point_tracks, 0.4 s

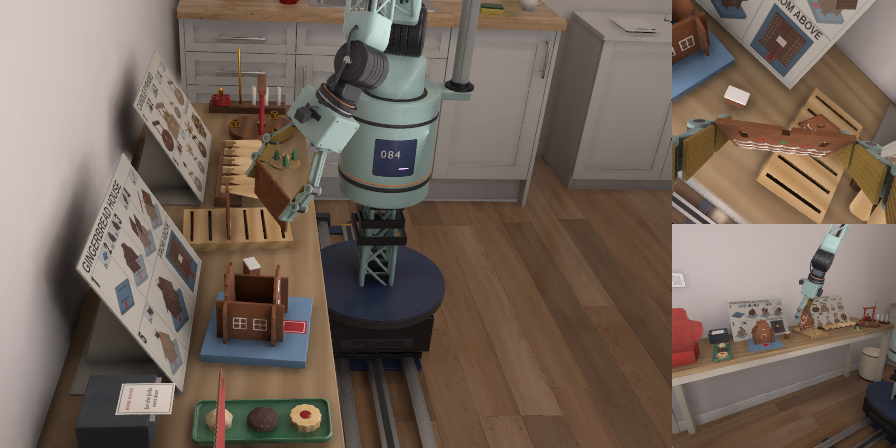R -141 -67 1649, -57 74 35, -54 -66 52, 135. Base. Camera 944, 6 -86 -50
0: (300.4, 148.9, 1.606)
1: (287.8, 215.4, 1.608)
2: (252.4, 169.6, 1.689)
base: (0.000, 0.000, 0.000)

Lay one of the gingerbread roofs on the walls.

0: (301.5, 159.2, 1.539)
1: (296.8, 226.7, 1.570)
2: (249.7, 181.2, 1.612)
